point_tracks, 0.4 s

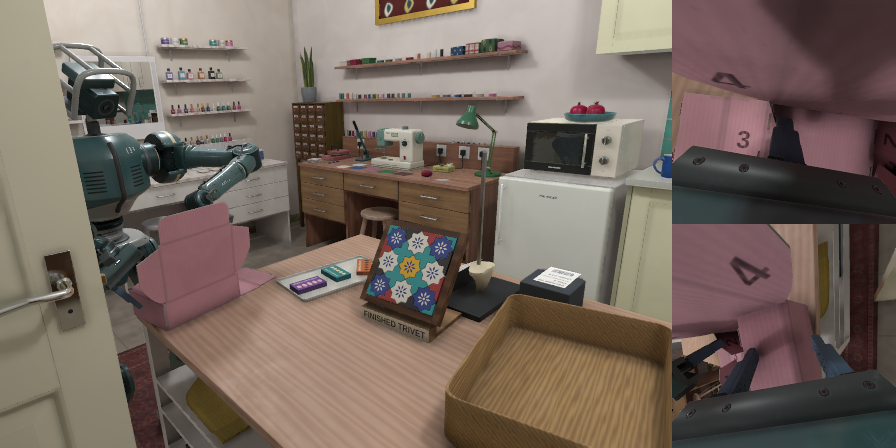R -469 169 1122, 63 69 35, -50 70 -51, 74. L -319 134 1258, 33 94 0, -66 23 -72, 0. Base. Camera 557, -4 -96 -29
0: (110.2, 258.3, 1.080)
1: (161.5, 275.8, 1.146)
2: (135.0, 305.0, 1.098)
10: (208.0, 230.3, 1.258)
11: (218.9, 271.5, 1.251)
12: (224.9, 269.3, 1.266)
base: (0.000, 0.000, 0.000)

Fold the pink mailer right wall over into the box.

0: (124.0, 258.8, 1.119)
1: (167.6, 286.4, 1.164)
2: (138.8, 307.5, 1.108)
10: (209.5, 235.9, 1.263)
11: (219.9, 277.2, 1.259)
12: (225.9, 274.9, 1.273)
